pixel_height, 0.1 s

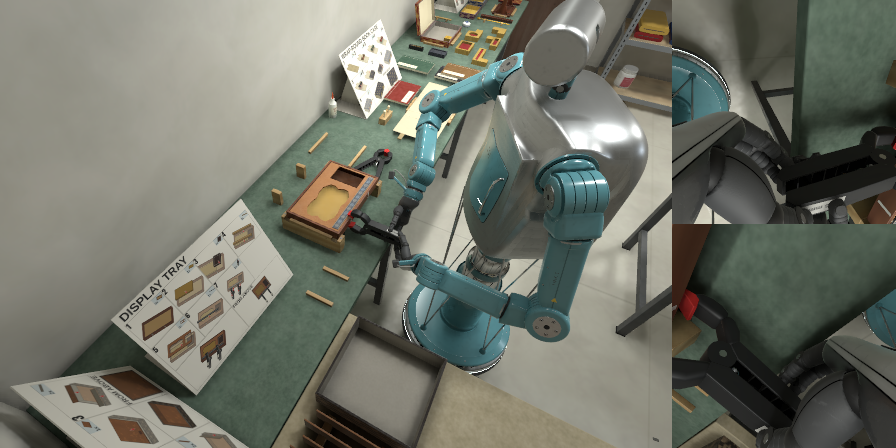R 178 940 754, -49 2 -87, 2 100 1, 39, tips 14 22 124, 24 77 125, 6 76 125. L 205 944 729, -21 -1 98, -2 -100 -2, 37, tips 13 -19 125, 21 -71 125, 4 -71 127. Base. Camera 1011, 0 76 65, 100 -1 0

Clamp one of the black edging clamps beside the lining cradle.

R386231071500500500485t503539485i497475494m499482494 L394238067500500500485t503489499i500506499m500502499 B500500500
